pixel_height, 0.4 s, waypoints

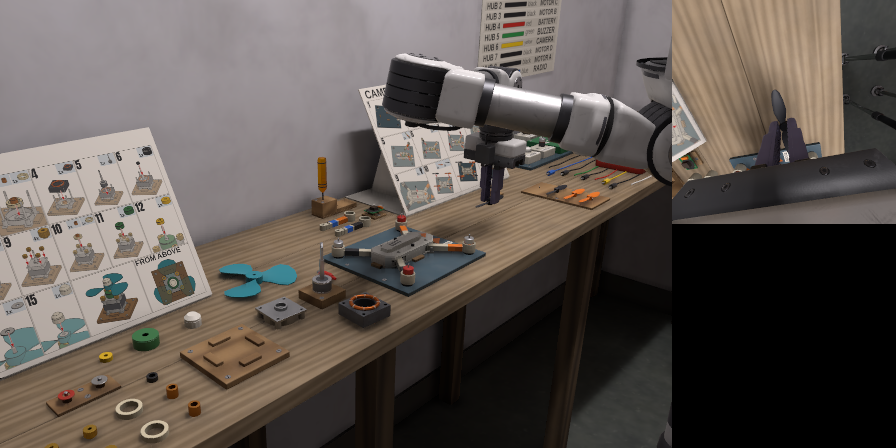R 310 420 1234, -1 100 1, 71 1 -70, 11. Base. Camera 504, 0 36 93, 100 0 0

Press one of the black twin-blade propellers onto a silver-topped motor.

R468210082499500500489 B500500500
